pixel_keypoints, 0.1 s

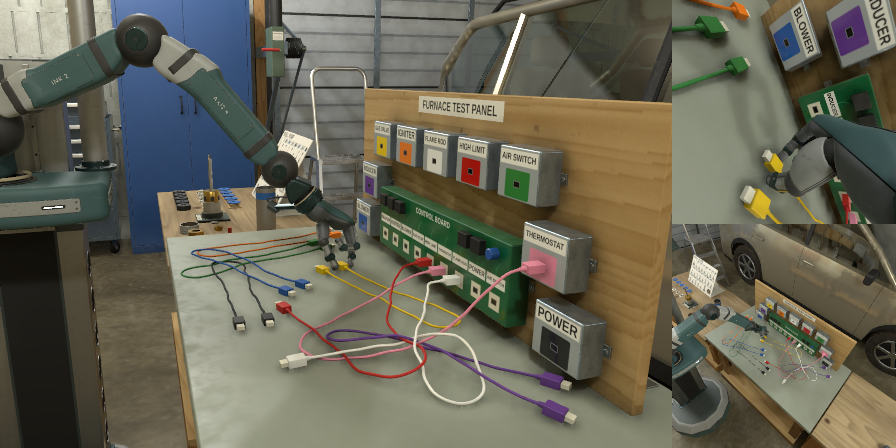R 14 81 1239, 18 98 -9, 86 -11 49, 10, tips 15 29 125, 15 65 126, 7 43 74. Base. Camera 395, 0 -97 -24

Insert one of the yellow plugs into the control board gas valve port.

R495473500500556502510554499t500505500i500494500m500500500 B500500500
